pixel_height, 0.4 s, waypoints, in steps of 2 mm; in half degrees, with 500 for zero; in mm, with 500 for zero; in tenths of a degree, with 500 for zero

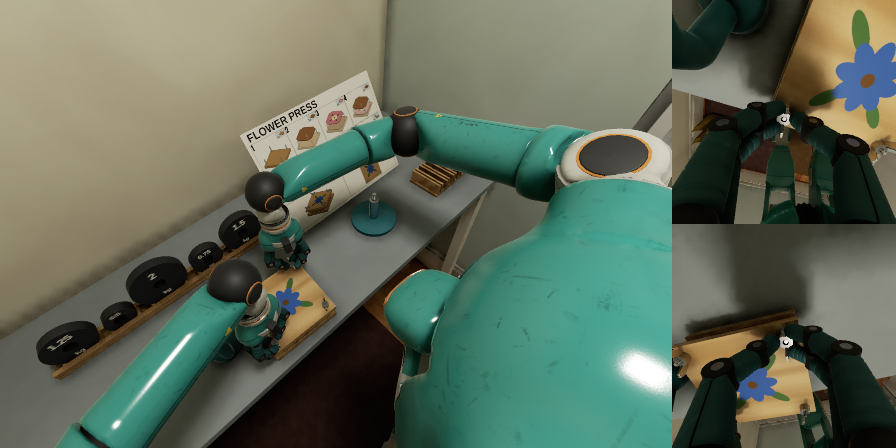R -150 612 384, 0 100 0, 88 0 48, 5, tips 0 -13 146, 12 9 147, -12 11 147. L -169 613 205, -1 100 0, 54 0 84, 5, tips 0 14 146, 12 -7 146, -12 -10 147. Base. Camera 1483, -5 78 63, 100 7 0

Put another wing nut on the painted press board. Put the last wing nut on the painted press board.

R290262435500500500507t500495500i500504500m500505500 L272340434500500500506t500504500i500496500m500496500 B501499500
